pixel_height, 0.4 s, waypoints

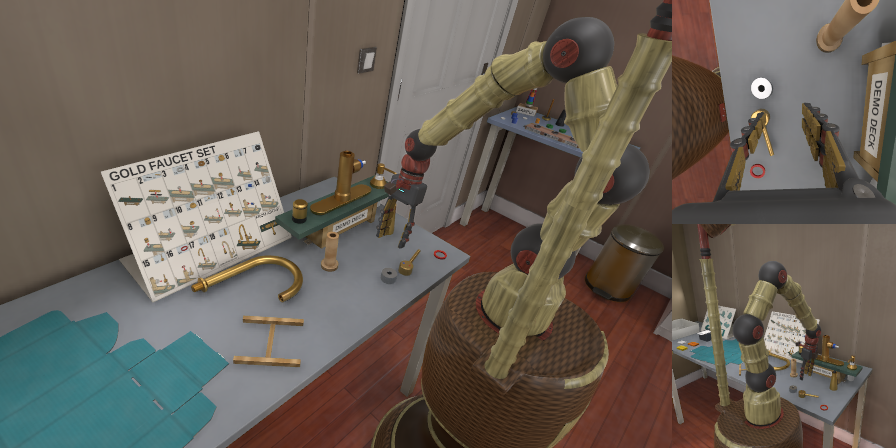R 233 712 979, -11 99 -12, -69 1 72, 59. Base. Camera 818, 5 57 82, 100 -9 0

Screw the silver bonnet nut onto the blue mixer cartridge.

R392263060524501474500 B500500500
